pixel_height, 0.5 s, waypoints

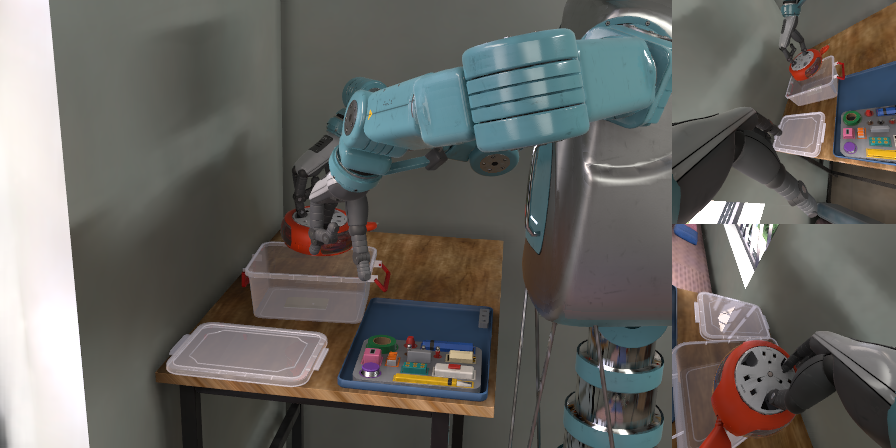R -32 436 1452, 0 100 0, -89 0 -45, 17, tips 15 25 124, 15 69 125, 6 45 63. L 5 377 1051, 0 100 0, 55 0 -83, 71, tips 15 12 123, 15 -104 124, 6 -44 74. Base. Camera 598, 0 30 95, 100 -1 0

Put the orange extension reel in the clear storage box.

R298213164500516501485t504531488i505470488m500499500 L337257221500500500501t500500500i500498500m500500500 B500500500
